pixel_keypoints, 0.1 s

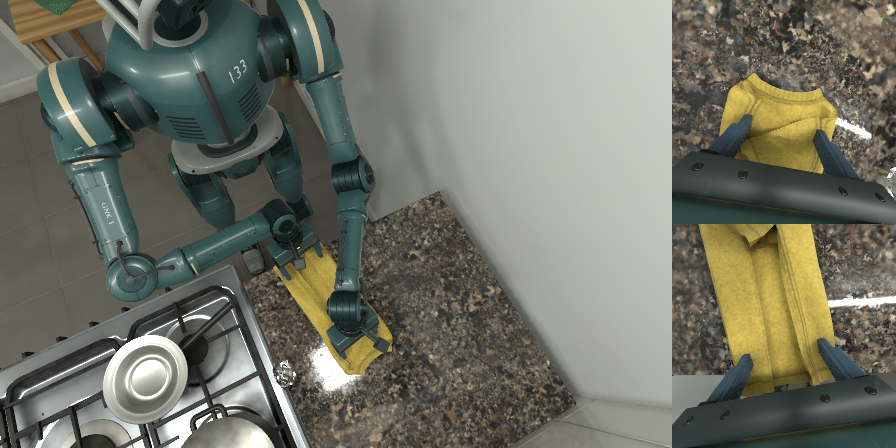R -85 104 988, 18 57 80, -80 56 -22, 90. L 54 285 923, 17 58 80, -80 55 -23, 85. Base. Camera 1124, 2 -35 -94

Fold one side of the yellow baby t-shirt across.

R457518505487539504448574504 L510651500497698501535659499 B500500500
